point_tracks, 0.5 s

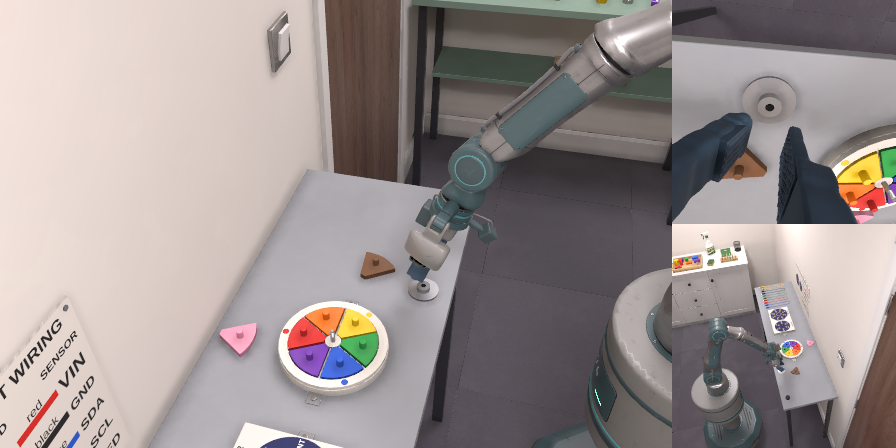R 146 84 1197, -30 72 62, -47 46 -76, 29. Camera 910, -4 -76 -65
0: (444.7, 221.1, 1.122)
1: (422.6, 263.2, 1.215)
2: (412.3, 277.4, 1.178)

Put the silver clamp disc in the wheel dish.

0: (443.3, 227.9, 1.135)
1: (421.5, 269.1, 1.228)
2: (411.3, 283.3, 1.191)
